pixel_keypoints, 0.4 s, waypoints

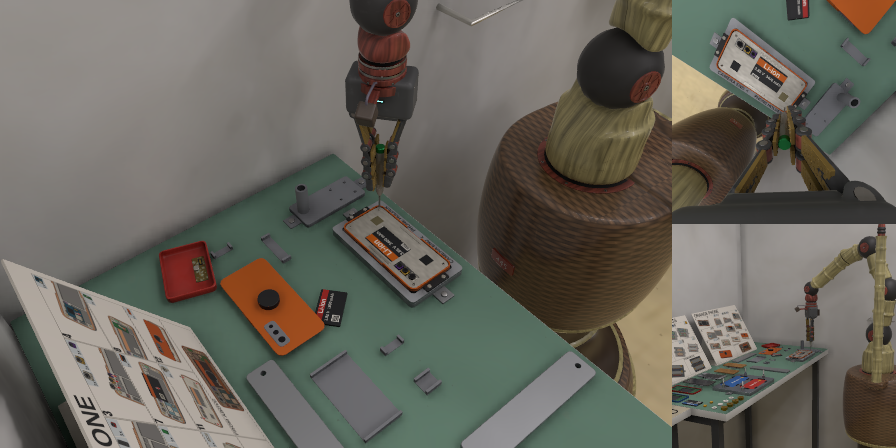R 68 -77 927, 4 70 72, -97 -16 21, 10. Base. Camera 1567, -4 -69 -72

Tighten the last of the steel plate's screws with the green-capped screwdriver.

R543326501548419509538428493 B500500500
